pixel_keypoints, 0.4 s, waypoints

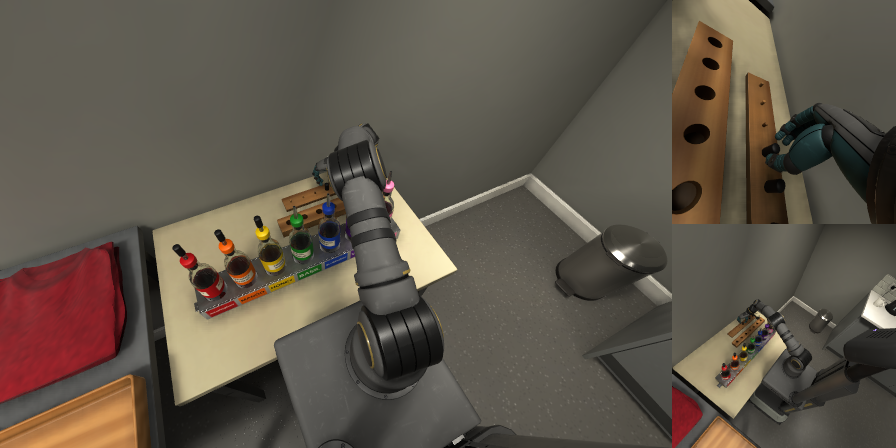R -31 -133 927, 0 57 82, -97 -21 14, 23, tips 13 21 104, 18 56 106, 3 58 105. Base. Camera 734, 0 -56 -83

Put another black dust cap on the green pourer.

R488398507494441508485438506t500506500i500490500m500492500 B500500500
